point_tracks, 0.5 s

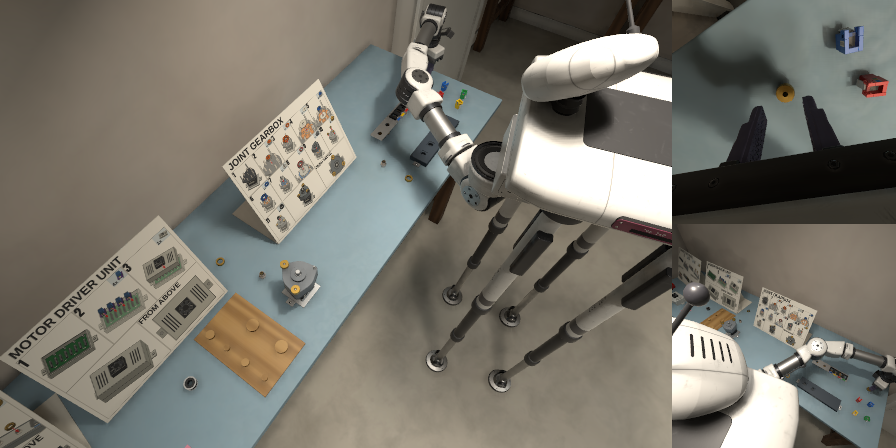R 333 -581 1601, 1 52 85, 64 65 -40, 40. Base. Camera 1968, -1 -53 -85
0: (428.4, 42.1, 1.499)
1: (417.1, 66.1, 1.613)
2: (428.4, 74.1, 1.589)
base: (0.000, 0.000, 0.000)

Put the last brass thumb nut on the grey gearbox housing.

0: (426.8, 51.5, 1.530)
1: (415.8, 74.5, 1.645)
2: (426.9, 82.4, 1.621)
